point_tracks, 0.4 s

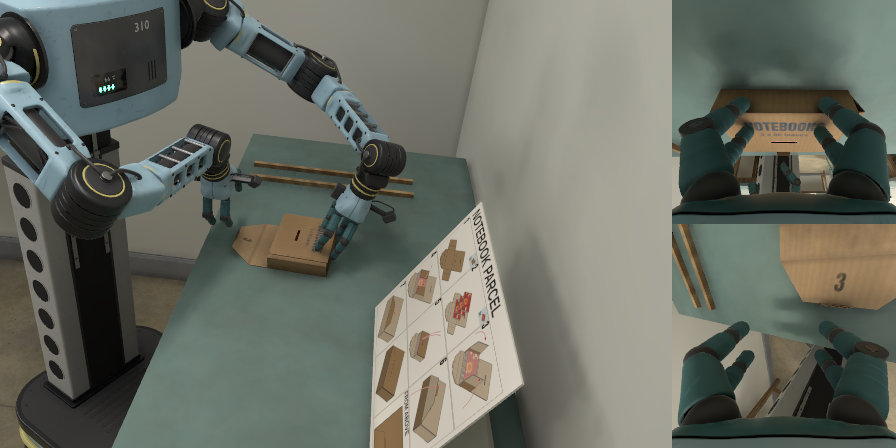R -240 -45 1391, 0 46 89, -16 88 -45, 72, tips 18 -44 131, 19 44 131, -19 44 132, -19 -44 131. L -12 29 1359, -47 71 52, -14 52 -84, 71, tips 19 44 131, 19 -43 131, -19 -43 130, -19 44 131. Base. Camera 801, 9 -84 -54
0: (215.6, 172.8, 1.285)
1: (229.5, 184.1, 1.412)
2: (219.4, 220.5, 1.371)
3: (0.018, -0.044, 0.131)
4: (0.019, 0.044, 0.131)
5: (-0.019, 0.044, 0.132)
6: (-0.019, -0.044, 0.131)
10: (357.3, 195.2, 1.297)
11: (326.4, 248.7, 1.321)
12: (332.6, 225.4, 1.398)
13: (0.019, 0.044, 0.131)
14: (0.019, -0.043, 0.131)
15: (-0.019, -0.043, 0.130)
16: (-0.019, 0.044, 0.131)
base: (0.000, 0.000, 0.000)

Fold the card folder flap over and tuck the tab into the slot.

0: (215.4, 173.3, 1.285)
1: (229.1, 184.6, 1.413)
2: (219.0, 220.9, 1.371)
3: (0.018, -0.043, 0.132)
10: (357.2, 195.7, 1.298)
11: (326.3, 249.4, 1.321)
12: (332.5, 225.9, 1.399)
14: (0.019, -0.044, 0.131)
15: (-0.019, -0.044, 0.132)
